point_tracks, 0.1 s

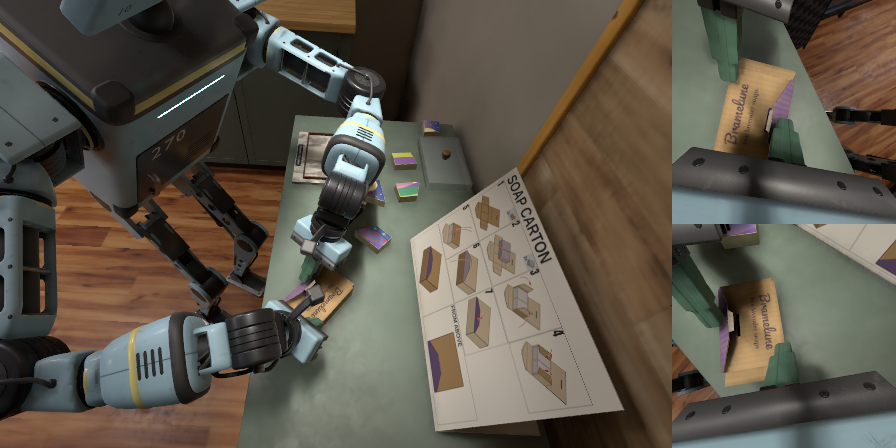R -40 199 659, 37 18 91, 78 47 -41, 0. L -64 110 708, -36 77 52, -76 -57 32, 0. Base. Camera 695, 5 -61 -79
0: (284.1, 330.1, 0.550)
1: (311.0, 320.5, 0.663)
2: (318.6, 326.5, 0.655)
10: (324.1, 231.7, 0.646)
11: (301.5, 271.8, 0.712)
12: (308.3, 277.6, 0.705)
base: (0.000, 0.000, 0.000)

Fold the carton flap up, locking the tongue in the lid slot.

0: (285.1, 331.6, 0.557)
1: (310.7, 322.1, 0.671)
2: (318.4, 328.2, 0.663)
10: (325.2, 232.9, 0.645)
11: (302.4, 272.8, 0.711)
12: (309.3, 278.7, 0.705)
